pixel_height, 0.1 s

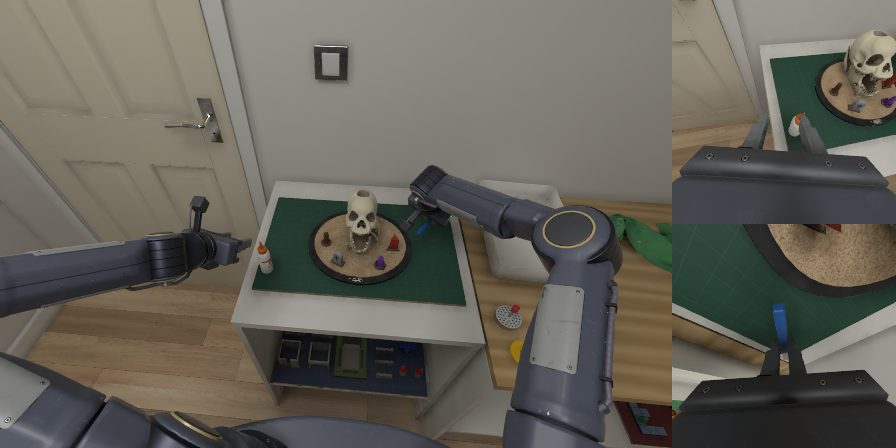R 269 680 628, 28 89 37, -73 -6 68, 11. L -228 588 478, 25 67 70, 94 0 -34, 44. Base. Head 6 48. Camera 745, 0 74 67, 100 0 0

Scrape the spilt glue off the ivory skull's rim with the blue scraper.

R421217090499511513489 L236239157 B500500500
